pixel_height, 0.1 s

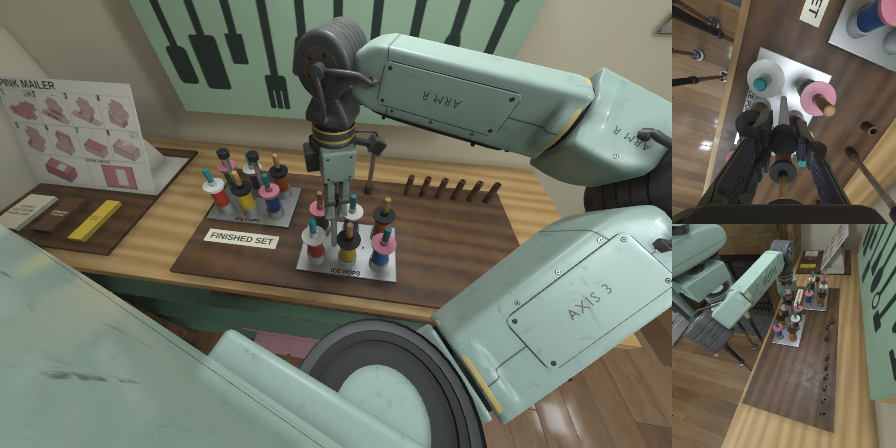R -4 334 313, 0 100 0, -21 0 98, 25. Base. Head 26 52. Camera 515, 0 79 62, 100 0 0

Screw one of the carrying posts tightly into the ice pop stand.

R333203182500545500475 B500500500
